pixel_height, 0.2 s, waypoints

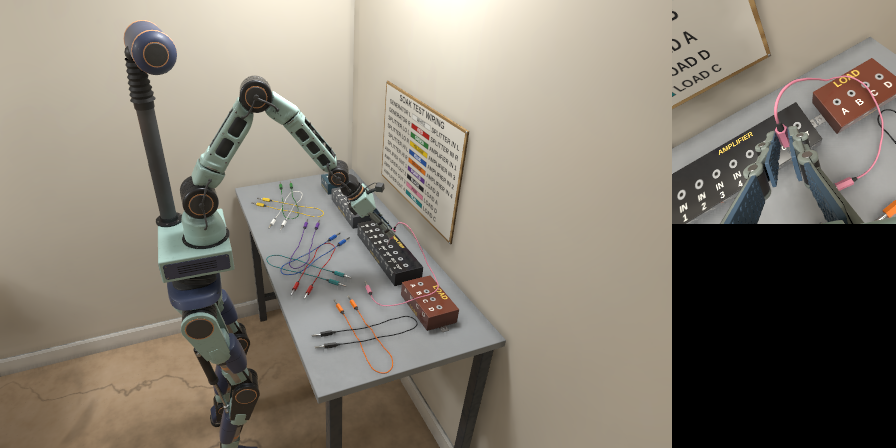R 179 903 1381, 62 79 3, 5 -1 -100, 14. Base. Camera 1098, 0 54 84, 100 0 0

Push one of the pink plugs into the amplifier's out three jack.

R393231182502482484486 B500500500
